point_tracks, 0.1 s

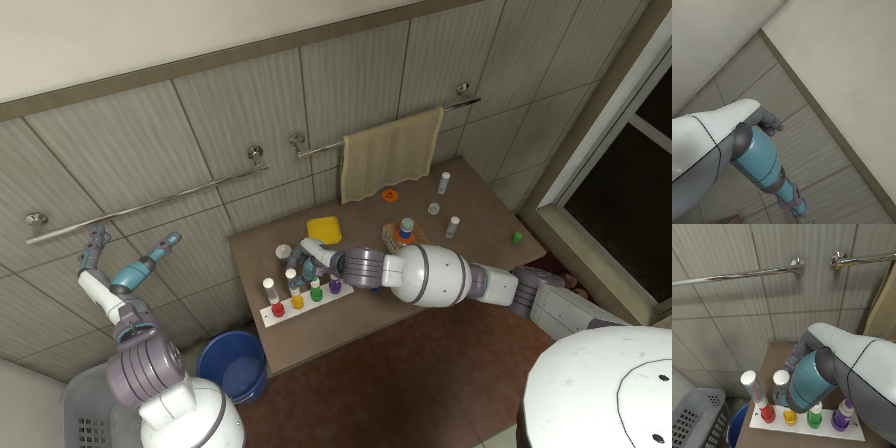R -115 133 1020, -58 60 56, -26 -78 56, 12, tips 21 34 153, 24 76 155, 9 56 78. L -367 26 700, 11 -75 65, 99 6 -11, 119, tips 21 13 152, 30 -130 154, 6 -130 154. Base. Camera 1106, -2 -57 -82
0: (316.6, 247.7, 0.952)
1: (293.1, 278.0, 1.011)
2: (290.7, 267.8, 1.029)
3: (0.021, 0.034, 0.153)
4: (0.024, 0.076, 0.155)
5: (0.009, 0.056, 0.078)
10: (101.0, 294.3, 0.623)
11: (170.4, 239.4, 0.693)
12: (99.1, 234.7, 0.708)
13: (0.021, 0.013, 0.152)
14: (0.030, -0.130, 0.154)
15: (0.006, -0.130, 0.154)
base: (0.000, 0.000, 0.000)

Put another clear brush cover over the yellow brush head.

0: (316.7, 248.7, 0.957)
1: (292.8, 277.0, 1.018)
2: (291.4, 270.5, 1.030)
3: (0.022, 0.043, 0.151)
4: (0.025, 0.067, 0.152)
10: (101.0, 294.1, 0.623)
11: (170.4, 239.2, 0.693)
12: (99.1, 234.5, 0.708)
